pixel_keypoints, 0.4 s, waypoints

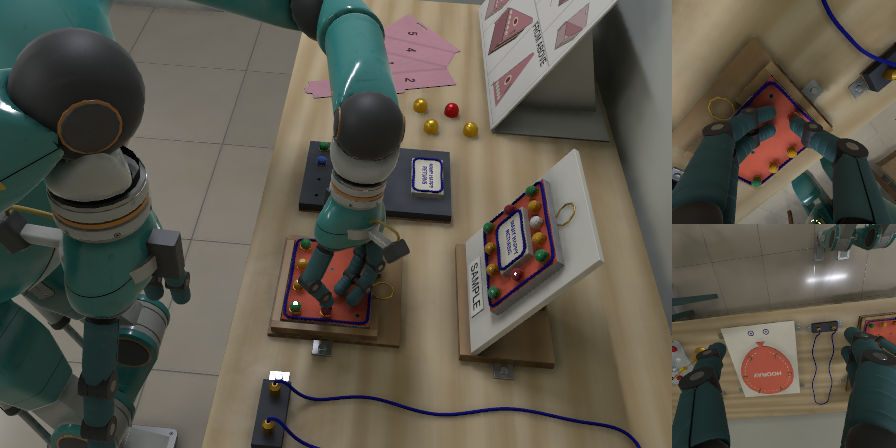R -151 101 590, -3 74 68, 15 -67 73, 126, tips 0 -75 146, 12 74 147, -12 74 147. L 1 85 944, -14 80 59, -77 29 -58, 14, tips 0 15 143, 12 -17 147, -12 -17 147. Base. Camera 744, 3 -73 -68

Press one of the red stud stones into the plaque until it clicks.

R279530499269825499334595499 L510455498494577510518555509t500505504i500501500m500500500 B500500500
